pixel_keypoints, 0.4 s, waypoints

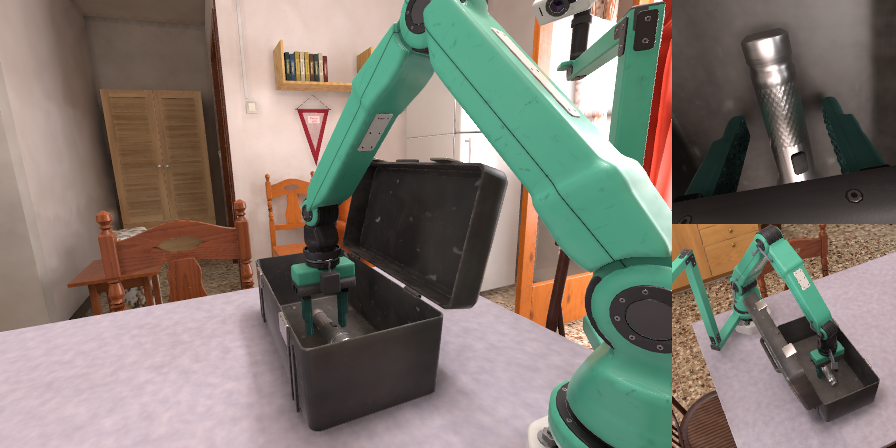R -19 191 650, 4 98 20, 92 -12 36, 57. Camera 1097, -4 -98 -20

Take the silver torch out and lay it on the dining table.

R486564502470659503507646502
